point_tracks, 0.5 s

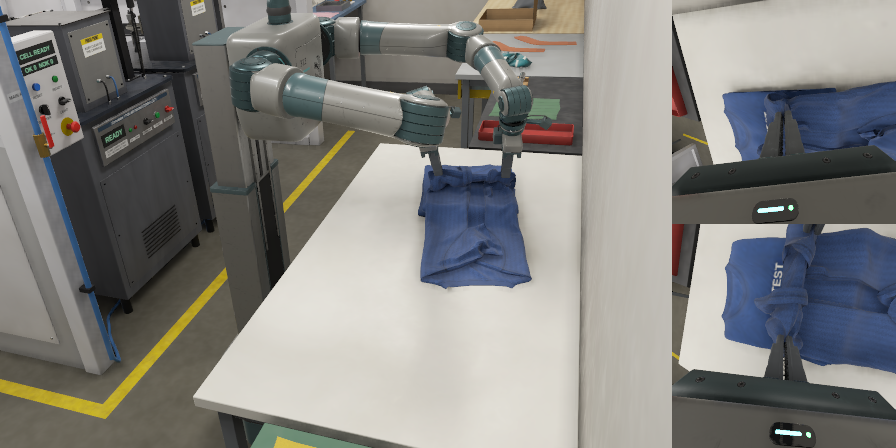R 300 -159 1786, 30 63 72, -11 77 -63, 3. L 486 -149 1738, 12 63 77, -10 78 -62, 5. Base. Camera 1687, -7 -87 -49
0: (429.2, 139.3, 1.699)
1: (437.0, 166.1, 1.793)
2: (437.0, 171.8, 1.778)
10: (508.9, 140.1, 1.645)
11: (505.0, 174.0, 1.730)
12: (504.3, 167.7, 1.745)
base: (0.000, 0.000, 0.000)

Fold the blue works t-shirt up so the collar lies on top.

0: (428.7, 155.6, 1.680)
1: (436.5, 184.3, 1.767)
2: (436.5, 189.0, 1.754)
10: (509.1, 156.9, 1.626)
11: (505.6, 192.6, 1.704)
12: (504.9, 186.0, 1.722)
